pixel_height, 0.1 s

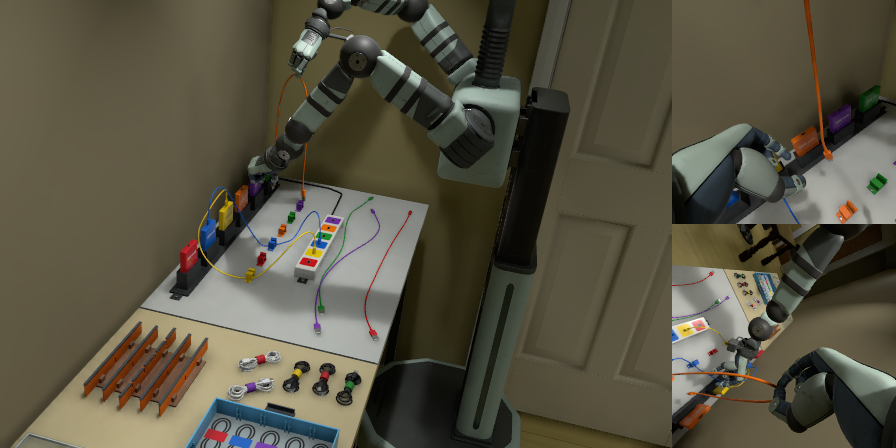R -52 496 1735, -33 94 8, -25 0 -97, 0, tips 14 33 91, 16 44 92, 5 38 53, -8 36 47. L -112 769 1683, 16 88 44, 95 -2 -31, 14, tips 13 -21 104, 13 -58 106, 5 -36 62, -8 -34 56. Base. Camera 945, 4 46 89, 100 -10 0

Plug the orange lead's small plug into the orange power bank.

R296076448500500500500t501508496i501493496m500500500r500500500 L265180170504515497499t499500500i500500500m500500500r500501499 B500500500
